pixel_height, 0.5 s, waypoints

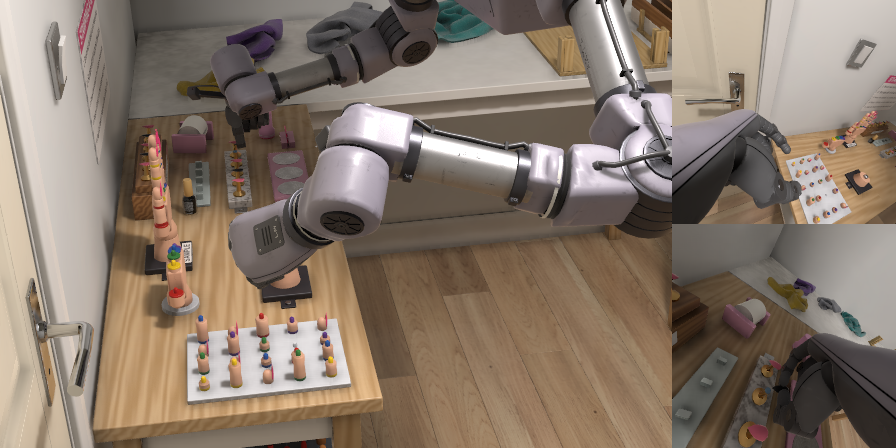R -225 892 2009, 0 100 0, 5 0 100, 0, tips 15 34 108, 21 53 109, 5 44 68, -12 41 61, -27 38 54. L -101 638 1139, 8 69 72, 99 -16 4, 24, tips 15 -20 125, 23 -73 125, 5 -43 74, -11 -40 66, -27 -38 59. Base. Camera 949, -2 47 88, 100 5 0

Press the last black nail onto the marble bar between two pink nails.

R237150045500520500501t501504498i500497498m500500500r500500500l500500500 L274247310500500500499t500500500i500500500m500500499r500500500l500500500 B500500500
